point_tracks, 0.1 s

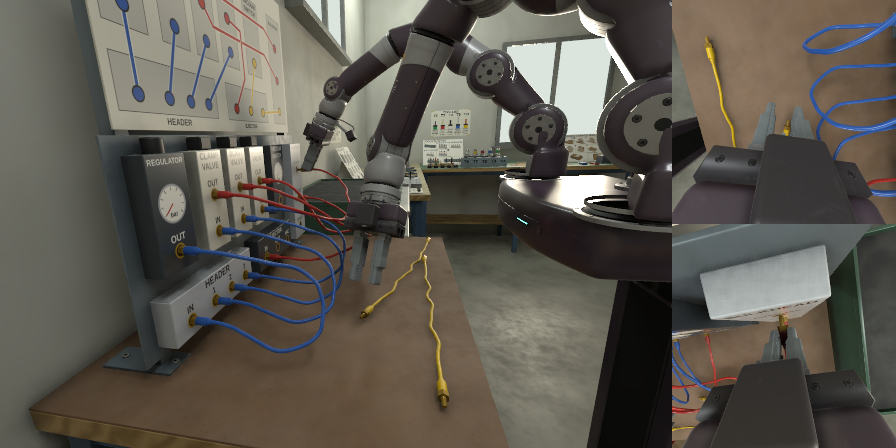R -82 -172 973, -39 86 32, 21 -25 94, 11. L 50 87 555, -19 97 -13, -85 -10 51, 25. Base. Camera 330, -4 -97 -25
0: (322.7, 126.1, 0.935)
1: (305.6, 165.3, 0.958)
2: (308.7, 164.4, 0.988)
10: (377.1, 205.8, 0.571)
11: (352.8, 272.1, 0.567)
12: (377.0, 277.0, 0.544)
base: (0.000, 0.000, 0.000)

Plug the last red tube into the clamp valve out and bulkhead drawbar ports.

0: (319.7, 126.2, 0.936)
1: (303.2, 165.1, 0.965)
2: (305.2, 164.6, 0.984)
10: (377.2, 205.8, 0.571)
11: (352.9, 272.0, 0.567)
12: (377.1, 276.9, 0.544)
